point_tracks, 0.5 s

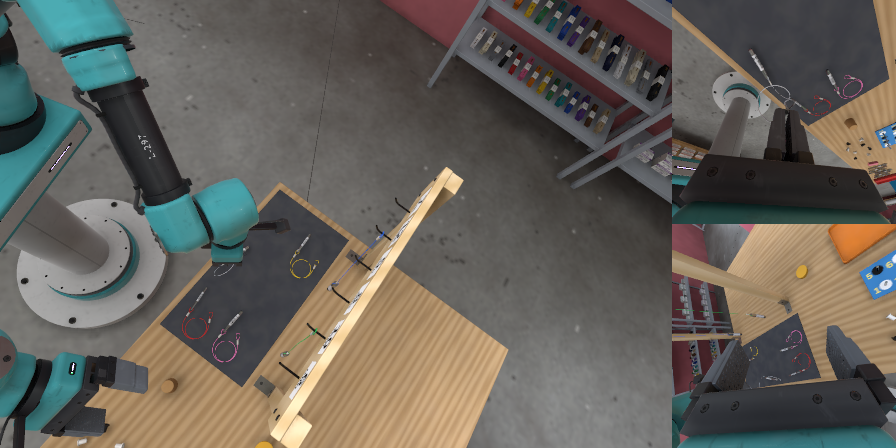R -321 259 535, 60 46 65, -71 68 17, 94. L -218 58 741, -25 43 87, 9 90 -42, 3. Camera 897, 20 -34 -92
0: (20.2, 385.7, 0.457)
1: (139.7, 376.0, 0.526)
2: (92.3, 422.7, 0.545)
10: (226.9, 226.6, 0.637)
11: (227.3, 256.9, 0.737)
12: (227.7, 246.1, 0.746)

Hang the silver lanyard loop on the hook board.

0: (20.2, 385.6, 0.457)
1: (139.6, 376.0, 0.526)
2: (92.2, 422.6, 0.545)
10: (203.7, 176.7, 0.555)
11: (222.5, 221.5, 0.655)
12: (225.5, 211.8, 0.665)
